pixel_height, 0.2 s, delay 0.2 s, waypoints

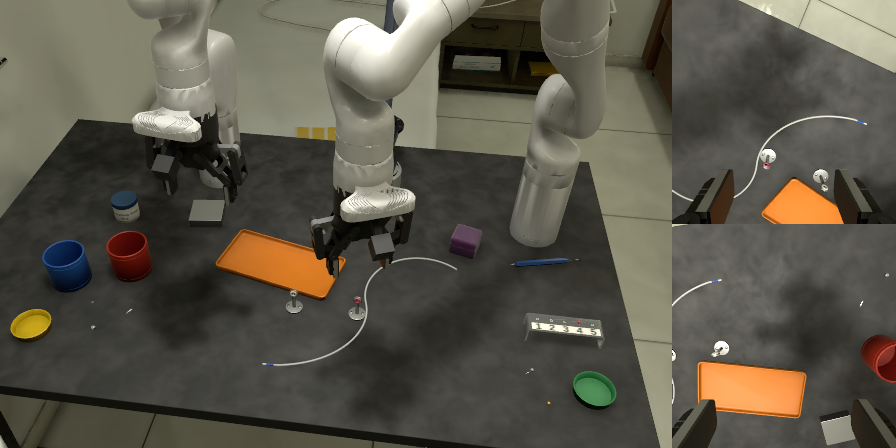R -195 623 793, 0 100 0, -96 0 27, 85. L 40 660 686, 0 100 1, -96 1 -27, 66. Camera 885, 1 65 76, 100 -1 0

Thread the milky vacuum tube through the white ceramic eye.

R200190262 L323284175499438501477
